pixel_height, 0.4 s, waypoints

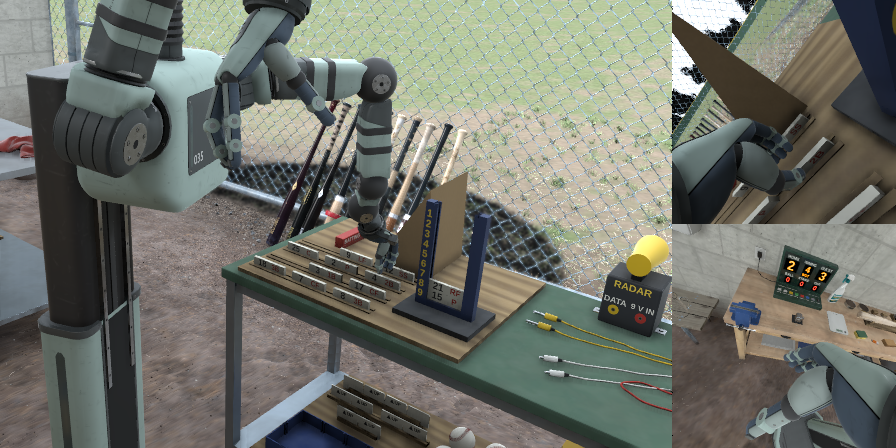R -41 165 628, 44 88 -18, -84 33 -43, 81, tips 13 -10 103, 18 89 104, 3 90 105, -11 90 102. L 163 705 1512, 0 100 0, -59 0 -80, 25, tips 12 -20 104, 17 -58 105, 3 -58 105, -10 -58 102. Base. Camera 766, 2 37 93, 100 -7 0

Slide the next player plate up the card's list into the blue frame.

R279135601500500500500 L383277033499501501488t500494500i500507500m500506500r500509500 B500500500
